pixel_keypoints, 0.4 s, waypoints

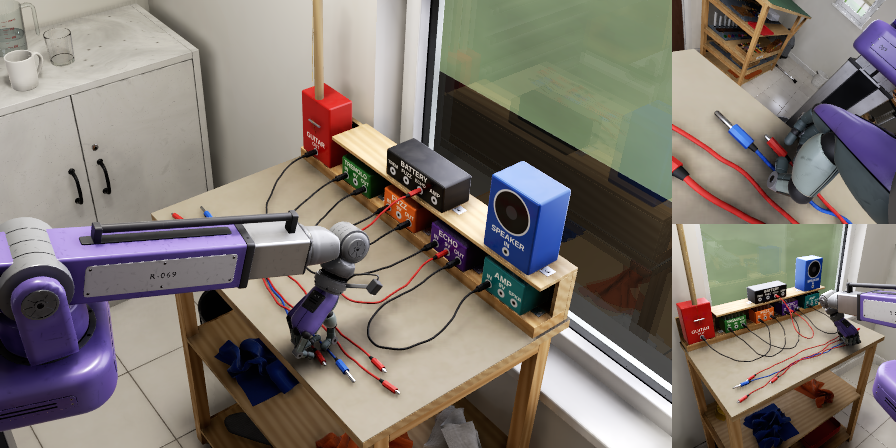R -37 254 1666, 7 84 54, -74 41 -53, 5, tips 17 30 104, 18 65 105, 6 36 86, -9 32 78, -18 32 70. Base. Camera 2053, 0 -80 -61

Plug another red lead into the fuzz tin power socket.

R475627503484695502477702504t500503500i500497500m500500500r500500499l500500501 B500500500
